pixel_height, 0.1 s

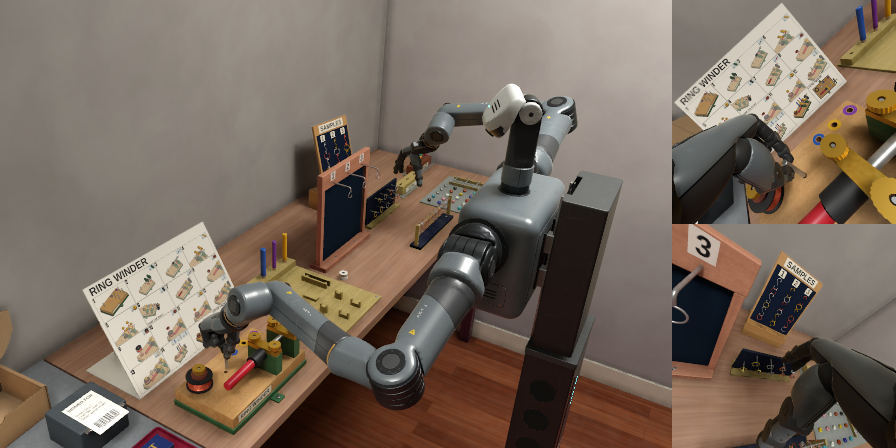R 269 853 1965, -1 100 0, -50 -1 87, 96, tips 17 -11 122, 29 104 124, 6 105 125, -13 40 67. L -218 964 1187, 0 100 1, 77 0 -63, 0, tips 16 -38 123, 24 -56 125, 6 -45 64, -14 -42 56. Base. Camera 1069, 2 47 88, 100 -4 0

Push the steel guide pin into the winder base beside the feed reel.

R408175215500500500499t500500500i500500500m500500500r500500499 L223351104501500501501t503490497i499509496m500500500r500500500 B500500500
